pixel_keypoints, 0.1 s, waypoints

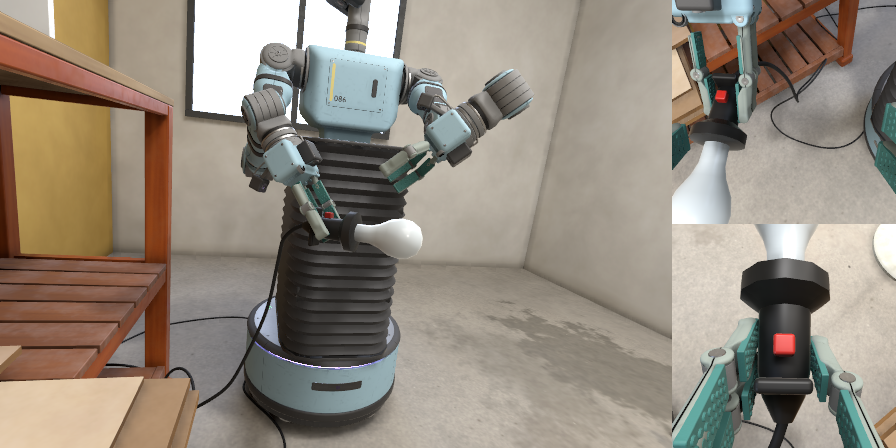R -19 5 577, 46 87 -17, -36 1 -93, 34. L 89 -78 621, -80 56 20, 27 3 96, 120. Camera 345, 10 -98 -20

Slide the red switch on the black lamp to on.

R460406488498498467494498520 L575397516527464514509451517
